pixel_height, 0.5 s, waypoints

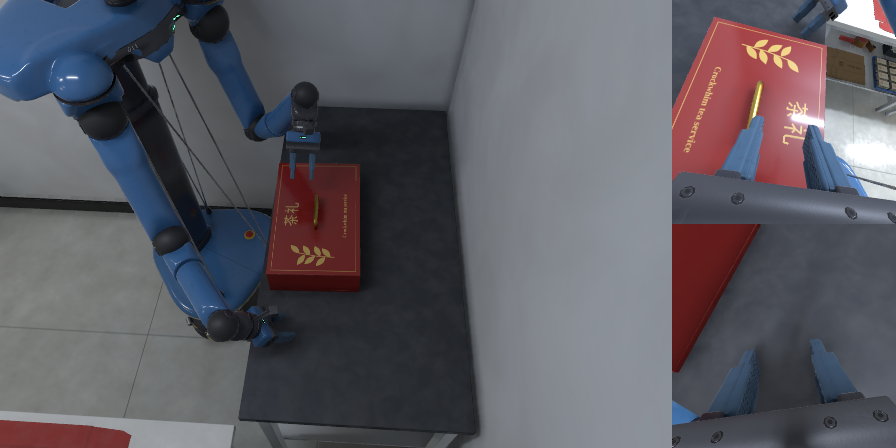R -149 1274 533, 57 77 31, 47 0 -88, 53. L -104 1097 926, -5 71 -70, -100 -5 2, 43. Base. Camera 1313, 0 82 57, 100 1 0

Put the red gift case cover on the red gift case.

R283326039 L301174216500500500551 B500500499
